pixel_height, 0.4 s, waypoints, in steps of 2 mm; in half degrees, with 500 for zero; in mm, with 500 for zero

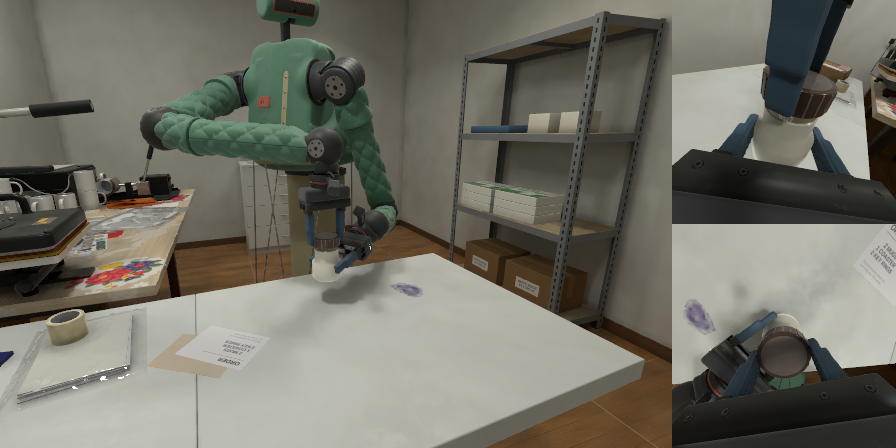R -29 245 774, 0 100 0, -88 0 -48, 65. L -28 312 774, -62 24 -75, -77 0 64, 70. Camera 1134, 0 26 96, 100 2 0

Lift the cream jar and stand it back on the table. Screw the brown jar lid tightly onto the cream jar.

R325238443500500500485 L325263411500500500486
